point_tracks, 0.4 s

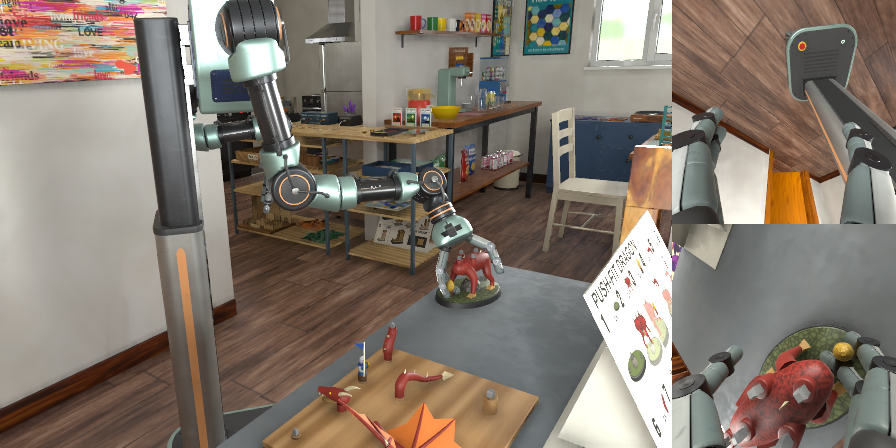R 309 121 1204, 43 89 -15, -89 45 12, 99, tips 0 -55 146, 12 72 145, -12 49 147. L -208 -64 1635, -19 96 21, 11 24 -97, 126, tips 0 75 145, 12 -74 147, -12 -74 147. Base. Camera 1323, -3 -96 -29
0: (449.2, 229.2, 1.222)
1: (498.7, 265.8, 1.197)
2: (449.8, 289.0, 1.210)
3: (0.000, -0.055, 0.146)
4: (0.012, 0.072, 0.145)
5: (-0.012, 0.049, 0.147)
10: (272.5, 162.8, 1.609)
11: (265.6, 207.0, 1.564)
12: (266.3, 197.3, 1.705)
13: (0.000, 0.075, 0.145)
14: (0.012, -0.074, 0.147)
15: (-0.012, -0.074, 0.147)
base: (0.000, 0.000, 0.000)

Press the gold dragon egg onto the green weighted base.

0: (445.0, 233.3, 1.227)
1: (496.2, 267.2, 1.205)
2: (448.2, 293.2, 1.209)
4: (0.012, 0.059, 0.150)
5: (-0.012, 0.067, 0.145)
10: (272.6, 162.8, 1.608)
11: (265.7, 207.0, 1.564)
12: (266.4, 197.2, 1.705)
base: (0.000, 0.000, -0.001)
